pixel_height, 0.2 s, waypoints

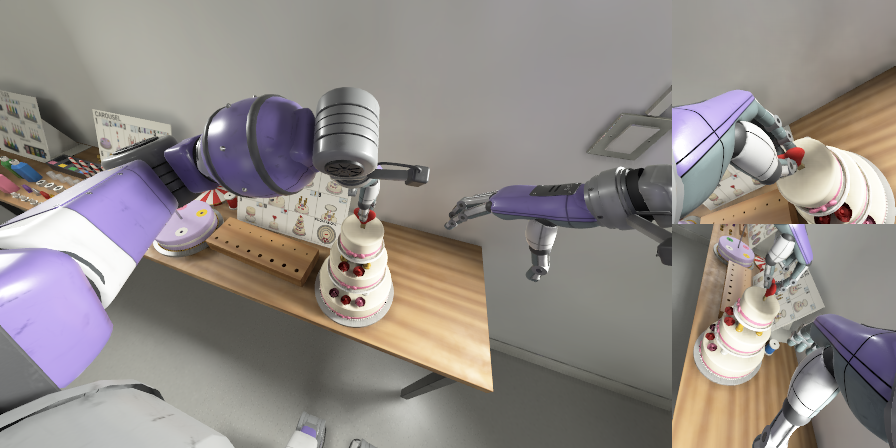R 246 295 214, 0 100 0, -64 0 77, 96, tips 15 -19 119, 21 113 120, 4 113 121, -13 114 118. L 56 312 313, 1 100 -4, -27 -3 -96, 6, tips 15 -36 124, 24 -57 126, 6 -58 125, -11 -43 55. Base. Head 20 48. Camera 635, 0 74 67, 100 0 0

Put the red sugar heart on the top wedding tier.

R487246340t500500500m500500500r500500500 L363213317500500500494t502489496i499507498m500505498r500500500 B500500500
